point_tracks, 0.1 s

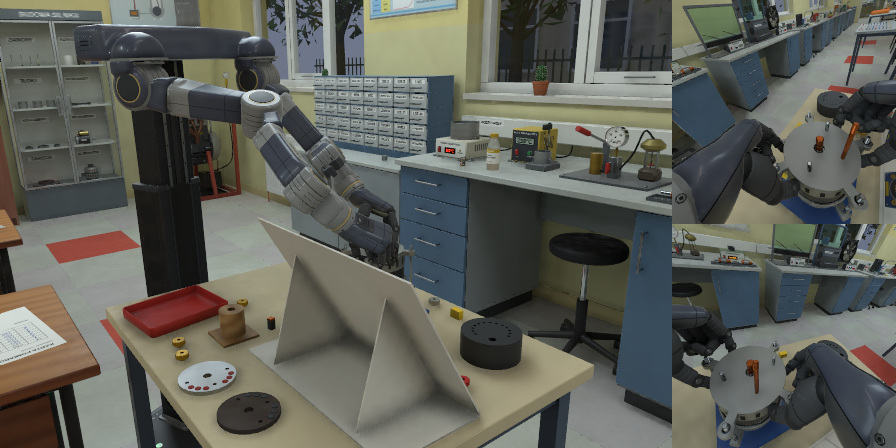R 83 76 1160, 11 73 68, 99 -2 -14, 30, tips 15 16 124, 14 79 125, 6 44 74, -10 41 66, -21 39 59. L 98 46 1267, 2 98 -20, -99 4 10, 28, tips 15 -17 124, 15 -76 125, 6 -43 74, -10 -40 66, -21 -39 59. Base. Camera 1360, -3 -96 -28
0: (370.9, 217.3, 1.079)
1: (363.0, 259.5, 1.164)
2: (386.8, 259.3, 1.157)
3: (0.015, 0.016, 0.124)
4: (0.014, 0.079, 0.125)
5: (0.006, 0.044, 0.074)
6: (-0.010, 0.041, 0.066)
7: (-0.021, 0.039, 0.059)
10: (376.3, 192.4, 1.291)
11: (367.5, 243.7, 1.269)
12: (388.4, 243.0, 1.264)
13: (0.015, -0.017, 0.124)
14: (0.015, -0.076, 0.125)
15: (0.006, -0.043, 0.074)
16: (-0.010, -0.040, 0.066)
17: (-0.021, -0.039, 0.059)
base: (0.000, 0.000, 0.000)

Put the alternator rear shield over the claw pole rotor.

0: (372.5, 217.1, 1.091)
1: (367.5, 258.1, 1.176)
2: (384.1, 257.8, 1.172)
3: (0.024, 0.039, 0.119)
4: (0.019, 0.048, 0.118)
7: (-0.022, 0.040, 0.058)
10: (375.2, 192.9, 1.284)
11: (369.6, 244.3, 1.260)
12: (383.9, 243.8, 1.257)
13: (0.028, -0.023, 0.123)
14: (0.016, -0.075, 0.125)
15: (0.006, -0.044, 0.075)
